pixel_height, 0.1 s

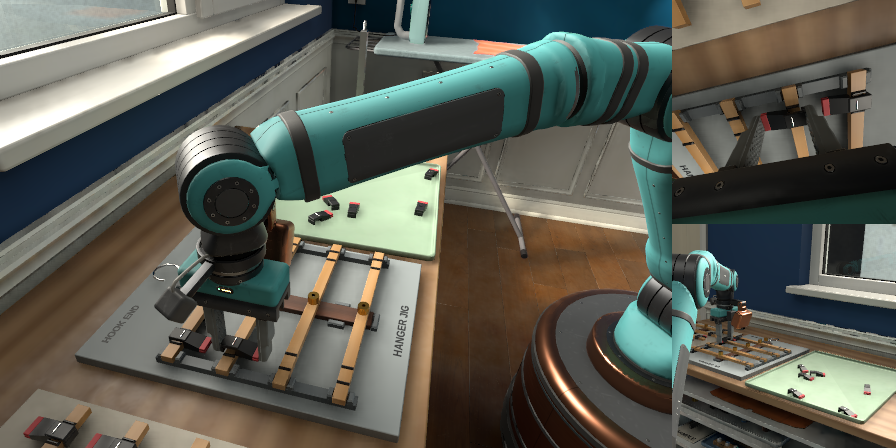R -96 420 370, 0 100 0, -97 0 24, 49. Base. Camera 467, 2 55 84, 100 -4 0

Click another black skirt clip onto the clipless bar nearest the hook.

R242345043500500500490
